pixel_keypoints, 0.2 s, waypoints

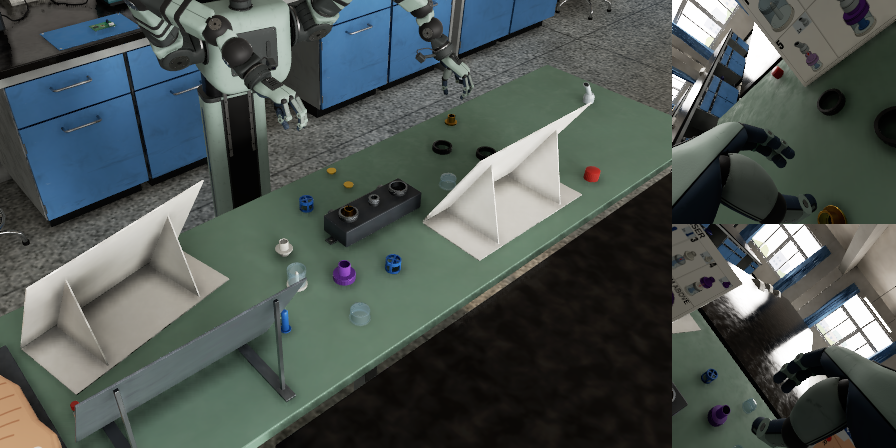R -96 -224 1539, 27 87 41, 71 10 -69, 38, tips 13 14 104, 20 65 105, 5 64 105, -9 34 56. L 356 -392 2043, 0 79 62, -90 -27 34, 39, tips 13 -13 104, 20 -65 105, 6 -66 105, -9 -34 56. Base. Camera 1097, 0 -78 -62

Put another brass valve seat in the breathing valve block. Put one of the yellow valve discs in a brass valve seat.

R441275500447351501466351498t500500500i500500500m500500500r500500500 L621248500605300501627307499t500500500i500500500m500500500r500500500 B487522500
